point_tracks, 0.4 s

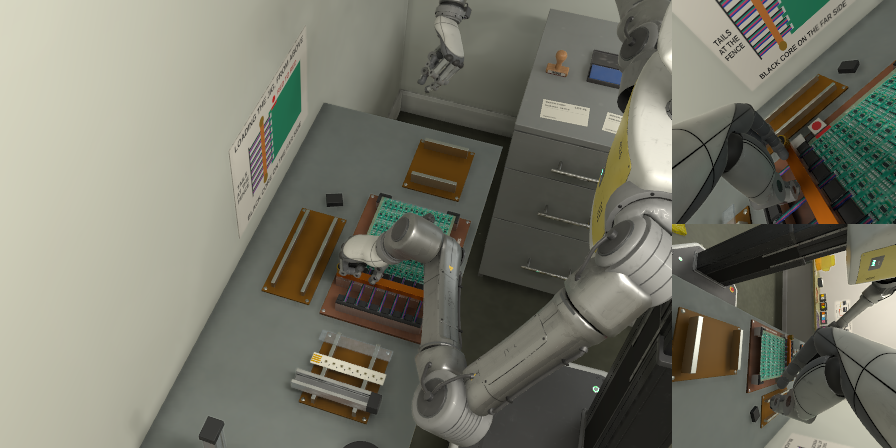R 209 -326 1901, -59 69 41, 43 70 -57, 3, tips 16 37 135, 17 65 136, 7 47 80, -11 43 71. L 54 104 1727, -2 63 77, 89 36 -27, 18, tips 14 -26 134, 17 -72 135, 7 -47 80, -11 -44 71. Base. Camera 1465, 1 -64 -77
0: (459.7, 41.2, 1.853)
1: (423.2, 78.9, 1.908)
2: (428.1, 84.9, 1.895)
3: (0.016, 0.037, 0.135)
4: (0.017, 0.065, 0.136)
5: (0.007, 0.047, 0.080)
6: (-0.011, 0.043, 0.071)
10: (363.3, 237.2, 1.634)
11: (369.0, 276.1, 1.722)
12: (352.8, 269.4, 1.732)
13: (0.014, -0.026, 0.134)
14: (0.017, -0.072, 0.135)
15: (0.007, -0.047, 0.080)
16: (-0.011, -0.044, 0.071)
base: (0.000, 0.000, 0.000)

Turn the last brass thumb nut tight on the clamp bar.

0: (459.6, 41.1, 1.853)
1: (423.1, 78.9, 1.908)
2: (428.0, 84.9, 1.895)
5: (0.006, 0.047, 0.079)
6: (-0.011, 0.043, 0.070)
10: (351.6, 237.5, 1.634)
11: (358.7, 276.0, 1.722)
12: (341.1, 271.0, 1.730)
14: (0.016, -0.076, 0.135)
